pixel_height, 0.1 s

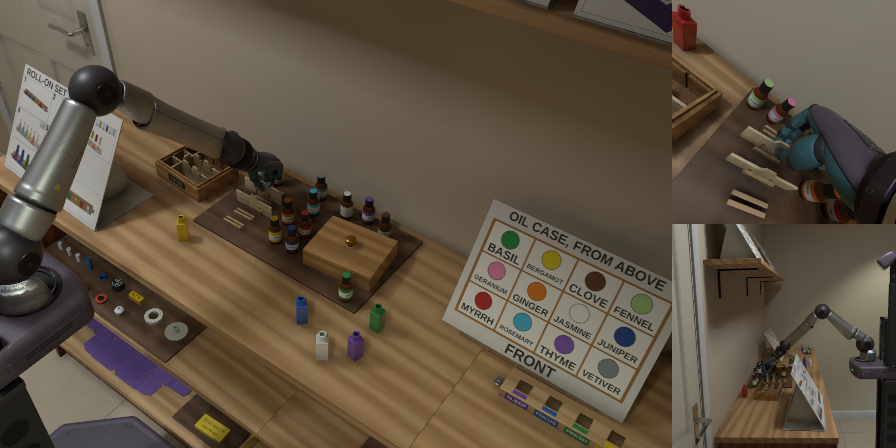R -172 1144 1417, 3 100 5, 59 -6 80, 0, tips 15 39 123, 24 53 125, 7 54 125, -10 40 62, -21 40 56. Base. Camera 1207, 1 67 74, 100 -2 0

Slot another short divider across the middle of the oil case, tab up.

R255173091500483500500t502509496i498494498m500495498r500500497l501500498 B500500500
